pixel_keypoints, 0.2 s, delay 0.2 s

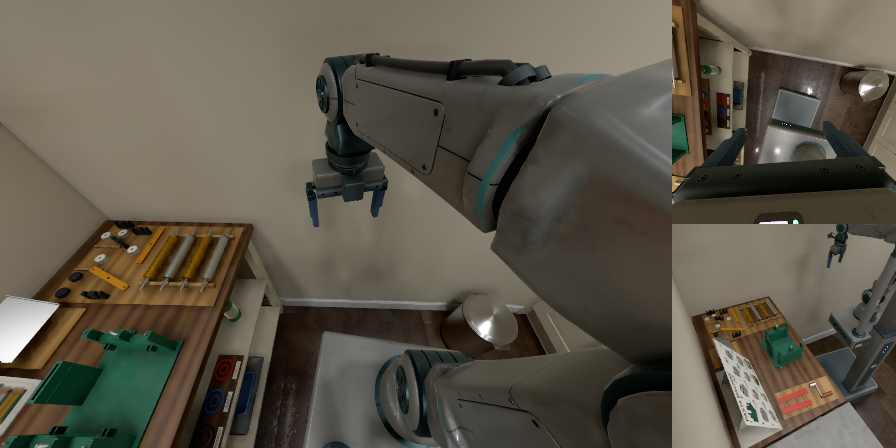R 19 -18 445, 0 66 76, 98 -16 14, 110. Base. Camera 657, 0 -66 -76

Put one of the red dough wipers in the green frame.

R511408493476494495539478495 B506500518
